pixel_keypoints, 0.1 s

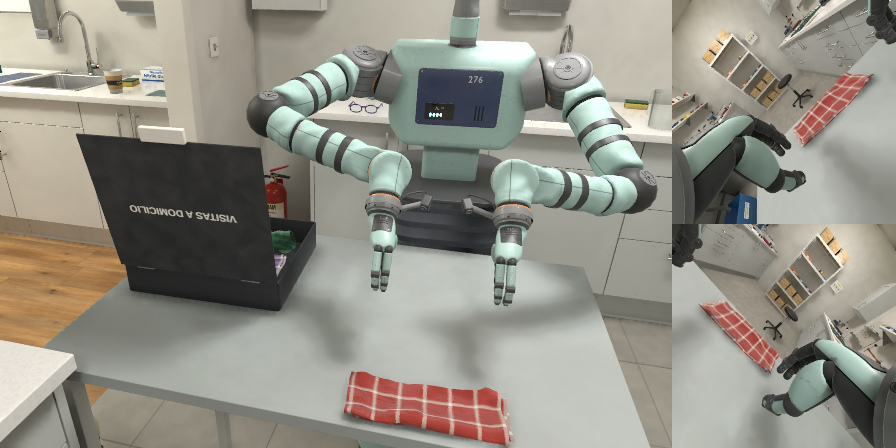R 82 99 903, -4 96 28, -19 26 -94, 33, tips 13 17 105, 18 62 105, 4 63 105. L 277 117 867, -4 96 27, 20 -26 95, 33, tips 13 -16 105, 18 -62 105, 4 -62 106. Base. Camera 598, 1 -90 -43

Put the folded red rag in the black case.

R547504467544596465540612469t500500500i500500500m500500500 L673522464662615469665637461t500500500i500500500m500500500 B500500500
